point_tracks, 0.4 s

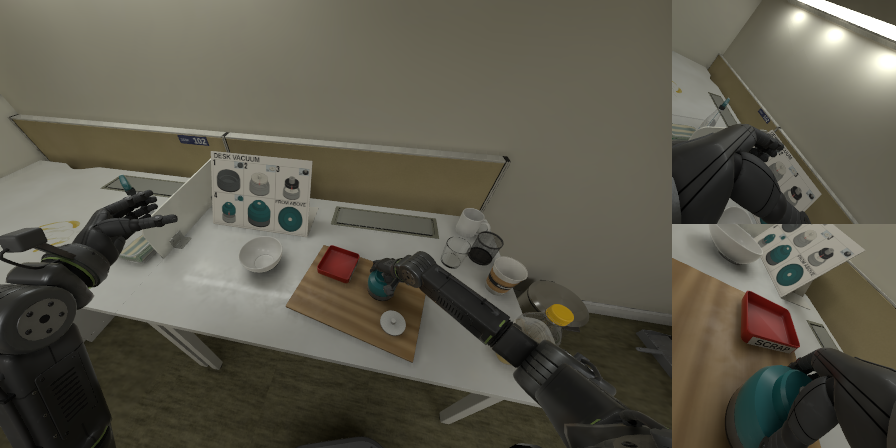R 146 183 766, 1 72 69, -47 -60 64, 81, tips 12 -10 103, 17 90 104, 2 88 105, -11 84 102, -24 84 88. L -300 -29 405, 65 -44 62, 75 42 -50, 81, tips 13 10 103, 18 -89 104, 3 -89 105, -11 -90 102, -24 -88 86. Base. Camera 719, 0 -72 -69
0: (385.7, 256.9, 0.683)
1: (390.4, 293.0, 0.734)
2: (371.7, 269.0, 0.798)
3: (0.012, -0.010, 0.103)
4: (0.017, 0.090, 0.104)
5: (0.002, 0.088, 0.105)
6: (-0.011, 0.084, 0.102)
7: (-0.024, 0.084, 0.088)
10: (60.6, 240.5, 0.331)
11: (169.5, 218.4, 0.380)
12: (146.5, 195.2, 0.430)
13: (0.013, 0.010, 0.103)
14: (0.018, -0.089, 0.104)
15: (0.003, -0.089, 0.105)
16: (-0.011, -0.090, 0.102)
17: (-0.024, -0.088, 0.086)
base: (0.000, 0.000, 0.000)

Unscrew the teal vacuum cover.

0: (386.4, 257.3, 0.686)
1: (395.3, 281.1, 0.768)
2: (366.8, 280.2, 0.770)
3: (0.013, 0.024, 0.105)
4: (0.017, 0.070, 0.108)
5: (0.004, 0.079, 0.106)
6: (-0.010, 0.079, 0.103)
10: (61.1, 240.0, 0.333)
11: (169.4, 218.2, 0.382)
12: (146.5, 195.1, 0.432)
